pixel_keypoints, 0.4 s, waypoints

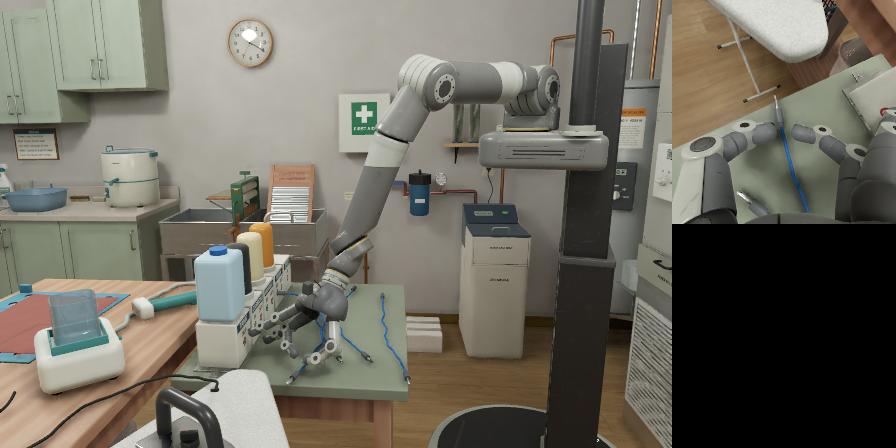R -79 292 1079, -41 87 -27, -79 -20 57, 17, tips 0 -22 157, 30 125 157, 0 19 160, -30 124 157. Camera 1276, -2 -98 -21

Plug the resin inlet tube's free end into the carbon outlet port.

R484629494469712492453701495t500500500i500500500m500500500r500500500
